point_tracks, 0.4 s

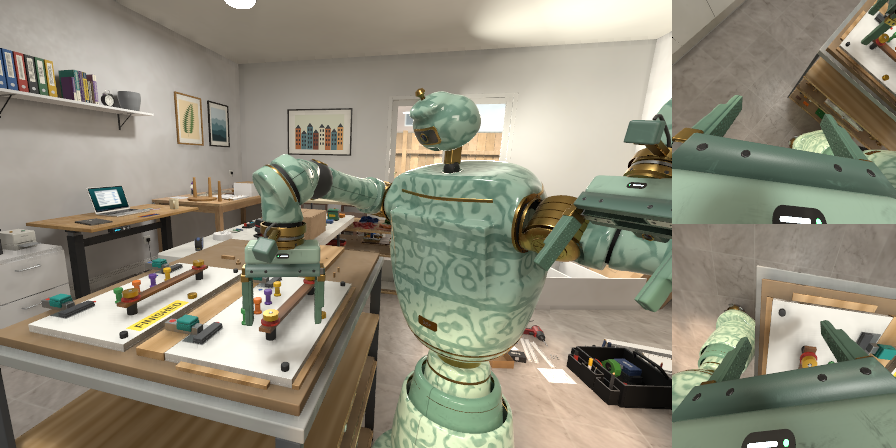R -83 147 527, -2 98 19, -99 0 -10, 97. L 287 57 369, -59 81 2, -23 -19 96, 110. Base. Camera 376, 2 -98 -20
0: (282.6, 242.2, 0.504)
1: (319.6, 313.5, 0.533)
2: (246.0, 315.4, 0.521)
10: (653.8, 187.4, 0.366)
11: (541.4, 257.2, 0.431)
12: (656.6, 297.3, 0.307)
base: (0.000, 0.000, 0.000)

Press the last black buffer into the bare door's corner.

0: (280.6, 194.9, 0.551)
1: (318.5, 262.7, 0.581)
2: (243.5, 263.6, 0.567)
10: (653.4, 187.3, 0.367)
11: (541.1, 257.2, 0.431)
12: (656.2, 297.1, 0.307)
